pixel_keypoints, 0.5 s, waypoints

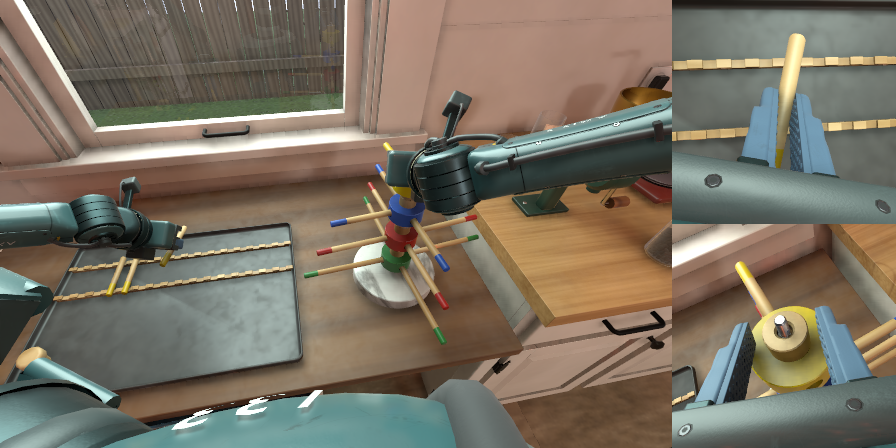R 135 -101 527, 7 -26 96, 100 6 -6, 46. L -348 41 663, 4 22 97, 100 6 -5, 11. Base. Head 21 45. Camera 619, 0 -71 -71

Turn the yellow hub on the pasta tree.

R635411522563416475593401526 L356432336408477346400471358 B500500500 E499500
